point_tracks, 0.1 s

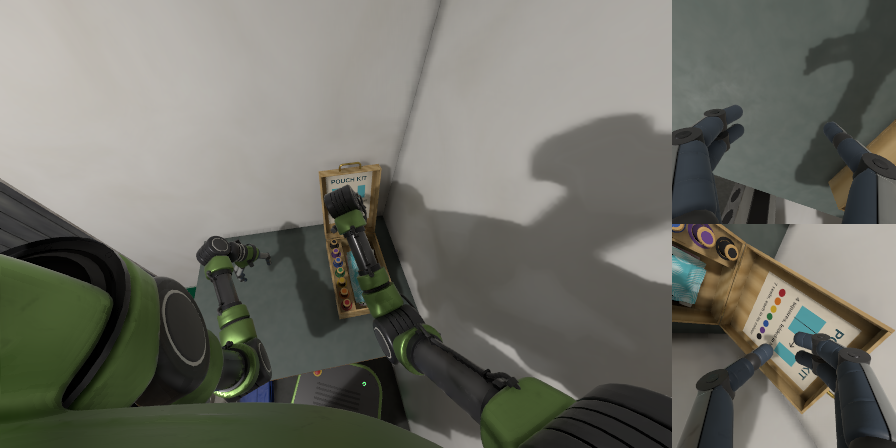R 45 -49 839, -8 -19 98, -67 -71 -19, 23, tips 0 -21 146, 12 19 146, -12 19 146. L -315 180 911, 0 58 82, 82 -46 32, 89, tips 0 53 146, 12 -53 147, -12 -52 147. Base. Camera 1016, 0 -58 -82
0: (352.5, 214.6, 0.722)
1: (351.2, 213.9, 0.843)
2: (343.4, 205.4, 0.835)
3: (0.000, -0.021, 0.146)
4: (0.012, 0.019, 0.146)
5: (-0.012, 0.019, 0.146)
10: (245.5, 254.5, 0.813)
11: (267.8, 261.5, 0.929)
12: (242.1, 276.0, 0.894)
13: (0.000, 0.053, 0.146)
14: (0.012, -0.053, 0.147)
15: (-0.012, -0.052, 0.147)
base: (0.000, 0.000, 0.000)

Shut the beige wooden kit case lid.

0: (356.0, 208.7, 0.715)
1: (352.1, 206.9, 0.836)
2: (346.0, 197.1, 0.824)
10: (245.5, 254.4, 0.813)
11: (267.9, 261.4, 0.929)
12: (242.0, 276.0, 0.894)
13: (0.000, 0.054, 0.146)
15: (-0.012, -0.053, 0.147)
